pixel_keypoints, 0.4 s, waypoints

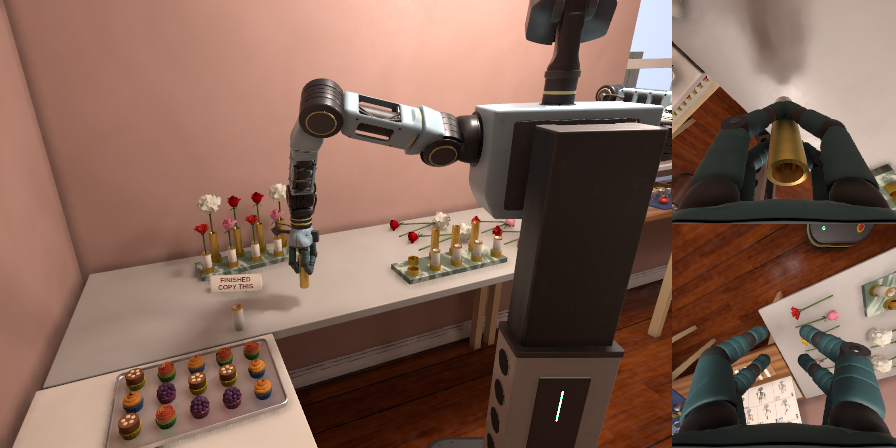R 873 -198 1324, 3 94 35, -100 2 4, 32, tips 19 -24 131, 19 24 131, -19 24 131, -19 -24 131. L -92 131 1146, 2 94 35, 30 -34 89, 0, tips 20 3 130, 19 -3 130, -19 -3 130, -19 3 131. Base. Camera 1442, -3 -94 -35

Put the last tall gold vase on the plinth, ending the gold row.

R766356500767410500751411500t500501500i500500500m500500500r500500500 L513486573515539570512542571t499494498i500511495m500511495r500488494 B500500500
